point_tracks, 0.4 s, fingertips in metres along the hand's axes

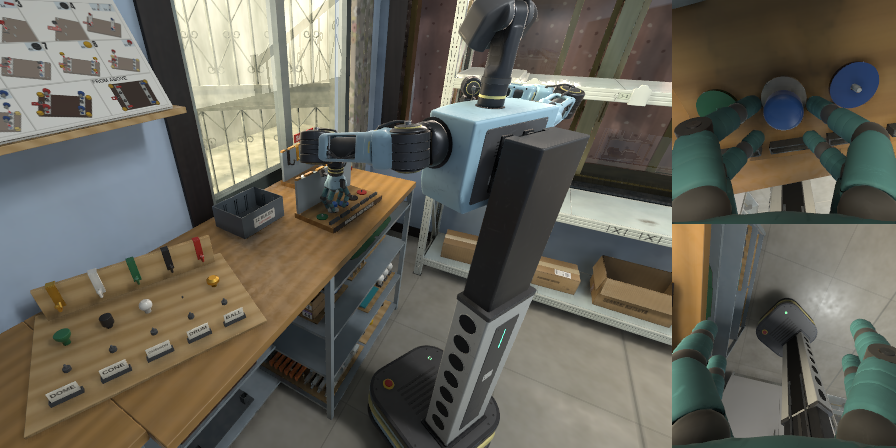R 478 -297 1275, 0 86 52, 98 11 -17, 112, tips 19 -66 131, 19 66 131, -19 66 131, -19 -66 131. L -1 -76 1319, 0 86 51, 75 -34 56, 38, tips 19 27 131, 19 -28 131, -19 -27 131, -19 27 131. Base. Camera 676, 0 -86 -52
0: (464.5, 114.8, 1.213)
1: (440.5, 145.4, 1.286)
2: (475.9, 147.7, 1.264)
3 thumb: (0.019, -0.066, 0.131)
4 index: (0.019, 0.066, 0.131)
5 middle: (-0.019, 0.066, 0.131)
6 ring: (-0.019, -0.066, 0.131)
10: (334.8, 176.2, 1.258)
11: (340.1, 201.8, 1.336)
12: (329.1, 206.2, 1.303)
13 thumb: (0.019, 0.027, 0.131)
14 index: (0.019, -0.028, 0.131)
15 middle: (-0.019, -0.027, 0.131)
16 ring: (-0.019, 0.027, 0.131)
base: (0.000, 0.000, 0.000)

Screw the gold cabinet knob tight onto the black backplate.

0: (464.4, 114.8, 1.213)
1: (440.5, 145.4, 1.287)
2: (475.9, 147.7, 1.264)
10: (336.0, 174.8, 1.269)
11: (334.6, 199.2, 1.355)
12: (337.1, 205.8, 1.306)
16 ring: (-0.019, 0.026, 0.131)
